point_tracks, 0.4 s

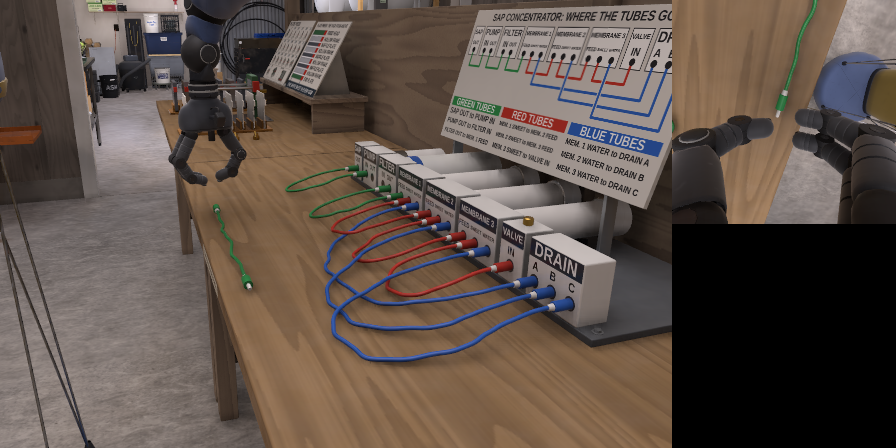R -269 -92 1275, 1 95 32, -86 17 -47, 22, tips 0 -24 159, 15 21 160, -15 21 160. Base. Camera 391, 0 -95 -32
0: (205.2, 124.2, 1.236)
1: (219.1, 178.8, 1.285)
2: (200.0, 181.5, 1.264)
3: (0.000, -0.024, 0.159)
4: (0.015, 0.021, 0.160)
5: (-0.015, 0.021, 0.160)
base: (0.000, 0.000, 0.000)

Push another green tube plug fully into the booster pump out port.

0: (207.8, 134.5, 1.235)
1: (221.5, 188.8, 1.284)
2: (202.4, 191.6, 1.264)
